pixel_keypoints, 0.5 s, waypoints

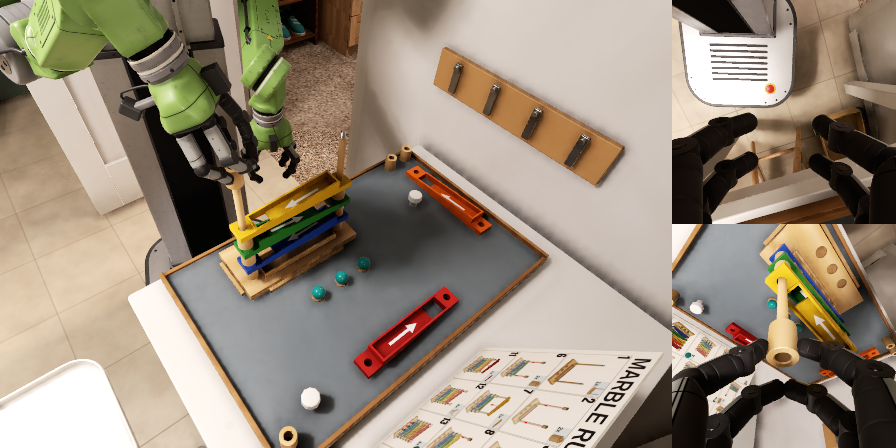R -131 -82 569, 37 61 70, 2 -76 65, 19, tips 18 -18 146, 18 18 146, -18 6 142, -18 -7 142. L -148 -123 946, -9 58 81, 95 -20 25, 44, tips 18 30 147, 18 -30 147, -18 -30 147, -18 30 146. Base. Camera 1446, 6 -65 -76

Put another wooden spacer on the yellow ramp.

R357343563406449563409432545t500511496i500483494m500497499r500504498 L432358500447414499422421501t500500500i500500500m500500500r500500500 B500500500
